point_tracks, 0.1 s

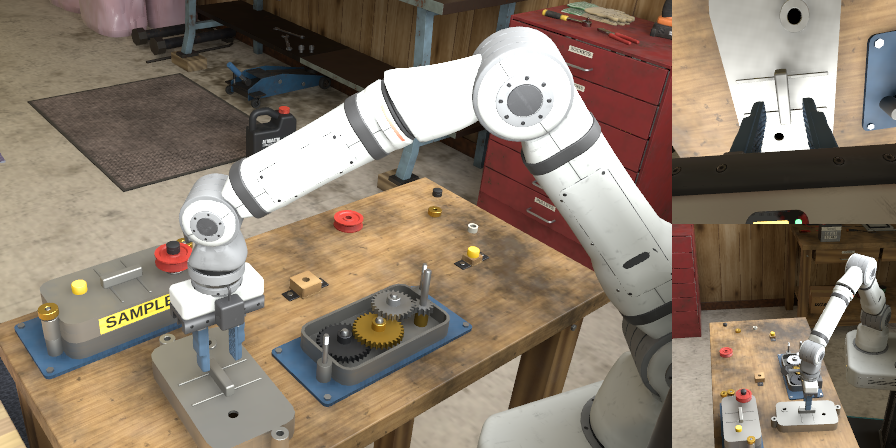R -156 175 983, -6 85 52, 83 -25 50, 36. Base. Camera 746, 6 -86 -51
0: (216.0, 280.6, 0.921)
1: (199.2, 360.8, 0.969)
2: (237.4, 346.8, 0.997)
base: (0.000, 0.000, 0.000)

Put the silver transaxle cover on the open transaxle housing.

0: (216.2, 283.4, 0.923)
1: (199.3, 363.2, 0.971)
2: (237.2, 349.2, 0.999)
